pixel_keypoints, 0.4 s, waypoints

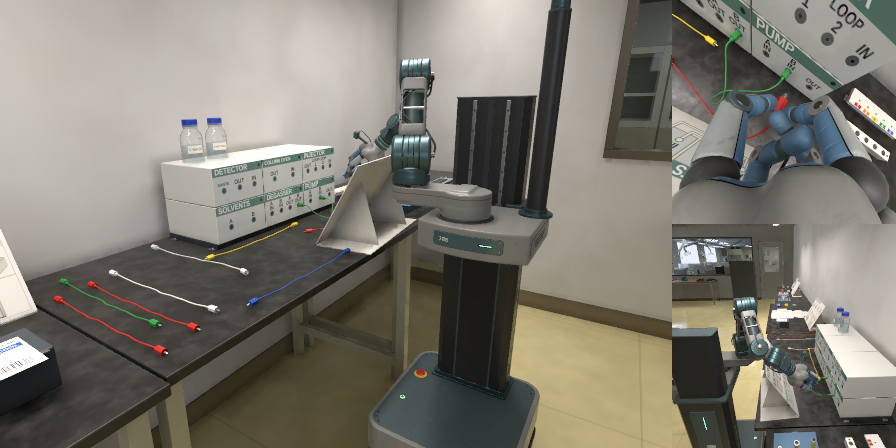R 62 -193 1650, -65 64 42, 55 1 84, 0, tips 0 -26 160, 6 0 151, 0 -12 139, 23 0 98. Base. Camera 1250, -2 -96 -29

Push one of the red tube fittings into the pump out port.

R537412549t500529485i485500489m500507506r500500500 B500500500
